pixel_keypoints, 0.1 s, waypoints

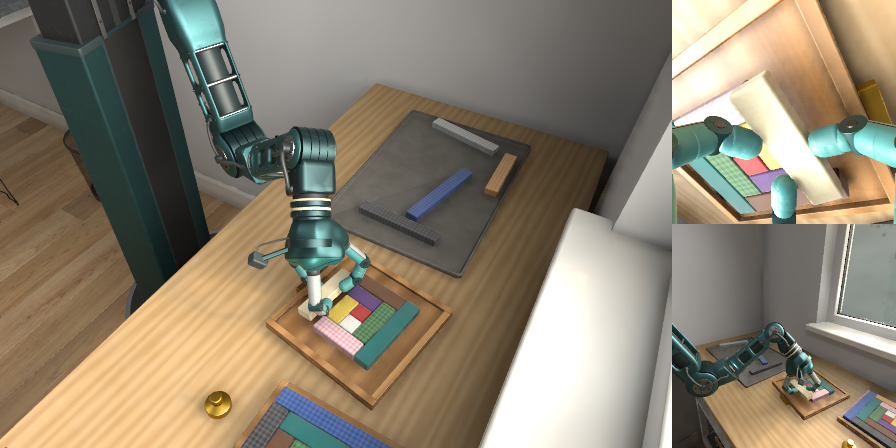R -8 117 836, 19 79 58, 20 -61 76, 35, tips 0 -25 136, 24 14 136, -21 12 135. Base. Camera 1473, 0 -71 -70

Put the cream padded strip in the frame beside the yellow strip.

R477534515493630520498603506t500501499i496497498m502499499 B500500500
